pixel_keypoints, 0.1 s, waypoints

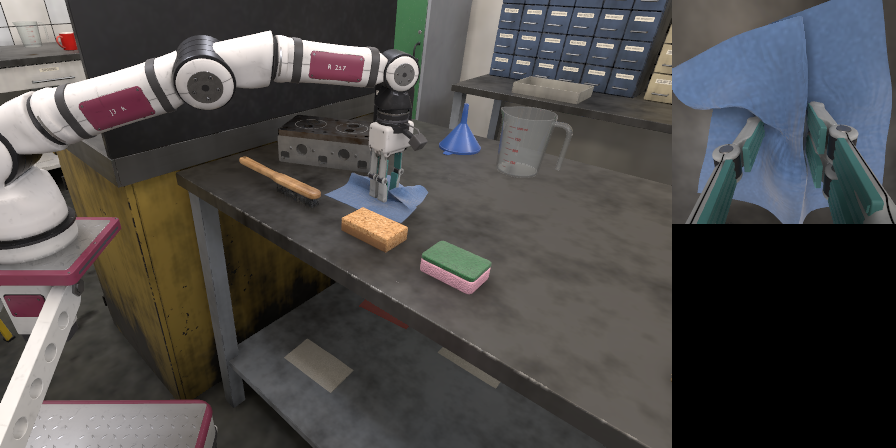R 111 -78 931, -2 86 50, -77 31 -56, 37. Camera 1281, 1 -86 -50

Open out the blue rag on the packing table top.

R554369503560441506539454500
